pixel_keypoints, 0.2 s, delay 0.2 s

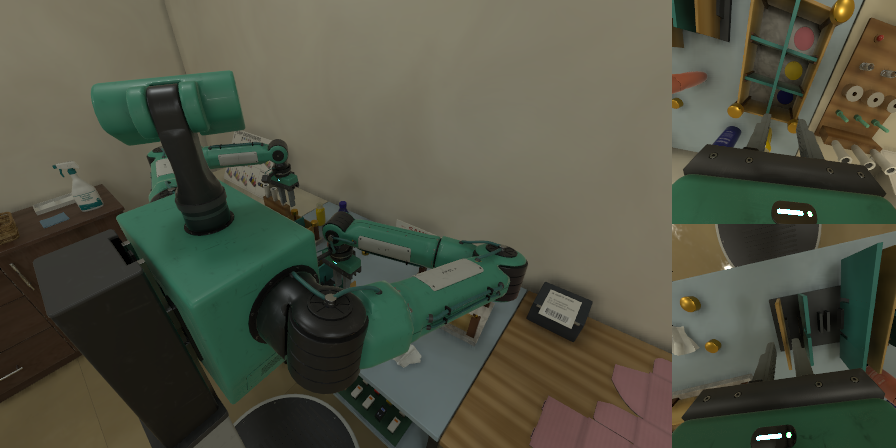R 20 183 915, 5 82 57, -71 -37 60, 24. L -188 -88 1202, 8 81 58, -78 -31 55, 38. Base. Camera 772, -6 -82 -56

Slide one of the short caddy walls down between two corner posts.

R504556521511605519500594519 L446424500 B500500500
